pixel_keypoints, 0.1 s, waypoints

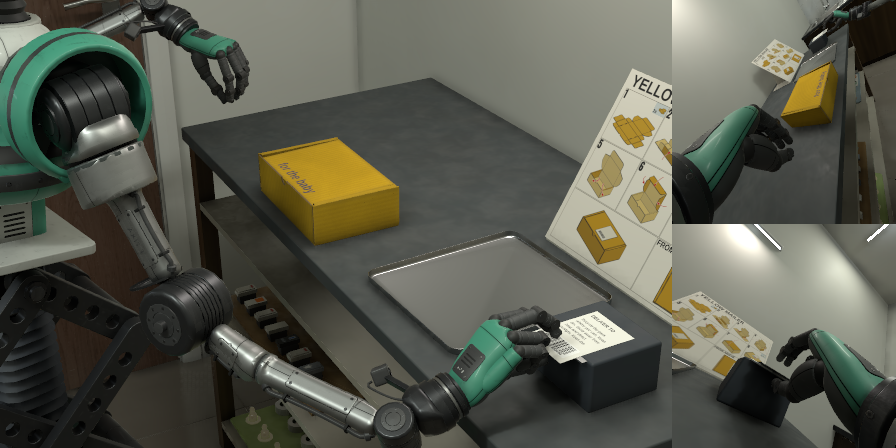R 260 151 1405, 88 2 48, 21 -92 -34, 27, tips 15 26 124, 24 67 125, 7 68 125, -10 40 66, -22 39 60. L -203 -240 2089, 33 91 27, -79 11 61, 4, tips 15 -37 124, 21 -56 126, 4 -56 125, -12 -57 122, -27 -59 109. Base. Camera 1679, -3 -89 -45

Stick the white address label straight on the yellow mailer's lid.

R632679501704702502715648501t500500500i500500500m500500500l500500500 L368216500386310501397305499t500500500i500500500m500499499r500500500l500500500 B500500500
